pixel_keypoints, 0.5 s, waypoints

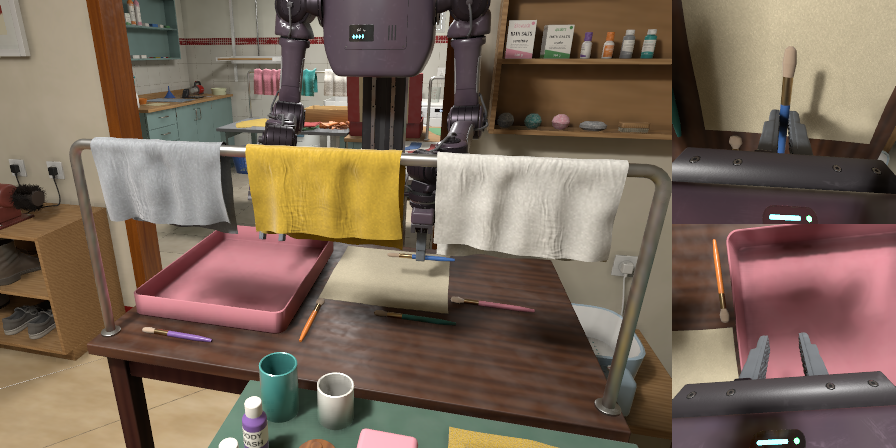R -141 24 1018, -8 100 2, -97 -8 22, 34. L 197 70 1065, 1 94 35, 22 -35 91, 10. Base. Camera 510, 0 -94 -35

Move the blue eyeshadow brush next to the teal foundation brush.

R440434500 L554496481553566479552573485
